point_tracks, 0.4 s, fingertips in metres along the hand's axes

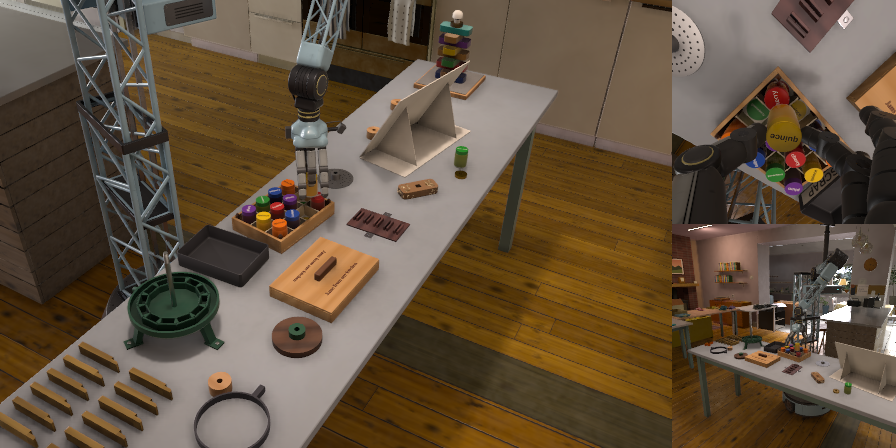R -74 -140 1960, 0 84 55, 13 54 -83, 35, tips 0 -31 176, 30 94 176, 0 28 178, -30 99 175. Base. Camera 1194, 1 -81 -59
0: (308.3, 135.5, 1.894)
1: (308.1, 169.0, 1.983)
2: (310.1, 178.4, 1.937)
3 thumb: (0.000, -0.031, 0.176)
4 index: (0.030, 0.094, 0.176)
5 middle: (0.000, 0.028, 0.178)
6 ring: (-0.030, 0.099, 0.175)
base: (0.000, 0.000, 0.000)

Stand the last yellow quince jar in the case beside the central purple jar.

0: (303.4, 149.1, 1.879)
1: (303.7, 183.7, 1.962)
2: (305.0, 190.9, 1.928)
3 thumb: (0.000, -0.023, 0.174)
5 middle: (0.000, 0.017, 0.175)
6 ring: (-0.030, 0.098, 0.175)
base: (0.000, 0.000, -0.001)
